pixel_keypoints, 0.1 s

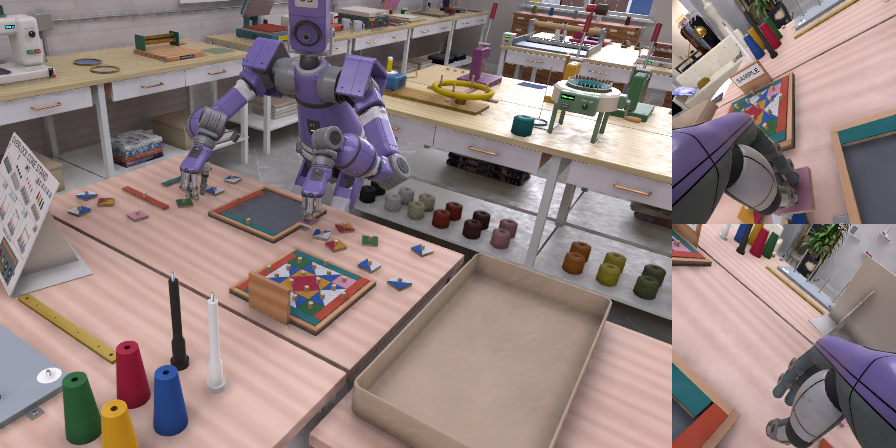R -411 -92 1649, -7 91 42, -39 36 -85, 24, tips 15 27 125, 24 66 126, 6 66 125, -10 41 65. L -75 -25 1571, -6 89 46, 22 -44 87, 4, tips 15 -36 125, 24 -54 126, 6 -56 125, -10 -40 64. Base. Camera 777, 7 -88 -46

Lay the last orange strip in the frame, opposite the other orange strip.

R348391508356444510344452507t500500500i500500500m500500500r500500500 L458421512457477510456480515t500497499i499502499m500501500r500500501
